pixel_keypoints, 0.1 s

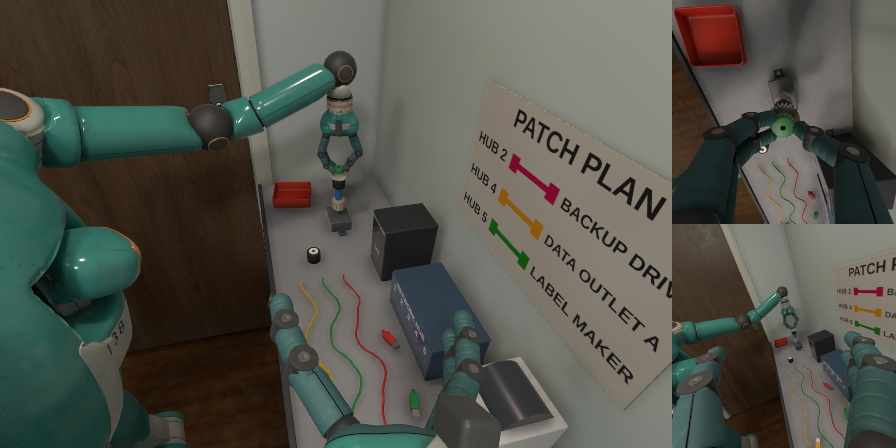R 31 79 295, -4 -56 83, 97 18 17, 126, tips 0 -75 146, 12 74 147, -12 74 147. L 8 -147 945, 0 78 62, 100 4 -5, 16, tips 0 18 145, 12 -15 146, -12 -15 146. Base. Camera 1411, 0 -79 -62

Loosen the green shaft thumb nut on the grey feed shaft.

R567889500 L502342498506410499498409498t500481492i500514494m500516493 B500500500
